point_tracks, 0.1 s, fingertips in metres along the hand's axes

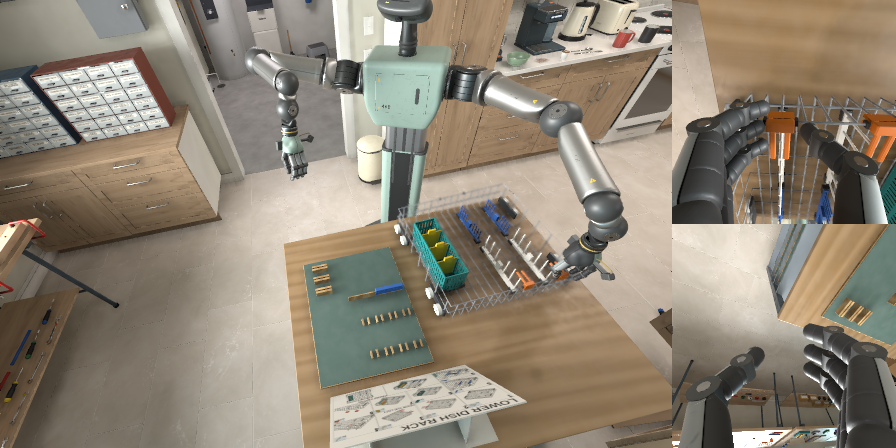R -164 -198 1149, 0 84 55, 64 42 -64, 41, tips 0 -30 145, 23 28 146, 0 28 147, -23 28 147. L 729 155 953, 11 63 77, -98 21 -3, 36, tips 0 26 145, 23 -23 146, 0 -28 147, -23 -23 147. Base. Camera 1014, -10 -66 -75
0: (289.5, 140.6, 1.084)
1: (287.8, 169.1, 1.169)
2: (296.5, 173.9, 1.130)
3 thumb: (0.000, -0.030, 0.145)
4 index: (0.023, 0.028, 0.146)
5 middle: (0.000, 0.028, 0.147)
6 ring: (-0.023, 0.028, 0.147)
10: (583.7, 250.4, 0.861)
11: (555.6, 273.6, 0.953)
12: (572.6, 269.8, 0.954)
13 thumb: (0.000, 0.026, 0.145)
14 index: (0.023, -0.023, 0.146)
15 middle: (0.000, -0.028, 0.147)
16 ring: (-0.023, -0.023, 0.147)
base: (0.000, 0.000, 0.000)

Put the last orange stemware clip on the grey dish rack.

0: (289.5, 140.5, 1.084)
1: (287.8, 169.0, 1.169)
2: (296.6, 173.9, 1.130)
5 middle: (0.000, 0.029, 0.146)
10: (584.1, 250.1, 0.861)
11: (555.0, 273.5, 0.952)
12: (573.8, 269.3, 0.954)
13 thumb: (0.000, 0.030, 0.145)
14 index: (0.023, -0.028, 0.147)
15 middle: (0.000, -0.030, 0.147)
16 ring: (-0.023, -0.028, 0.147)
